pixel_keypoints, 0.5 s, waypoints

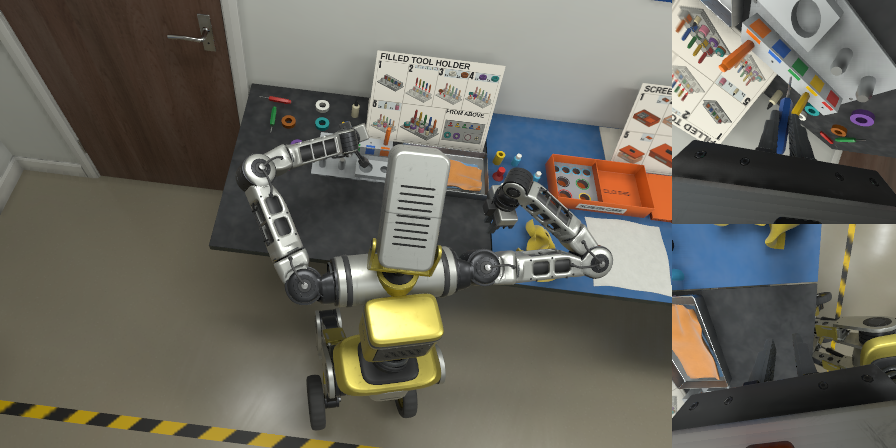R 437 2 1418, -6 49 87, 7 87 -49, 25. L 50 -285 1580, 10 -27 96, -93 31 19, 15. Base. Camera 1387, 6 -49 -87

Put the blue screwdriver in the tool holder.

L535369511533360508539362512 B500500500
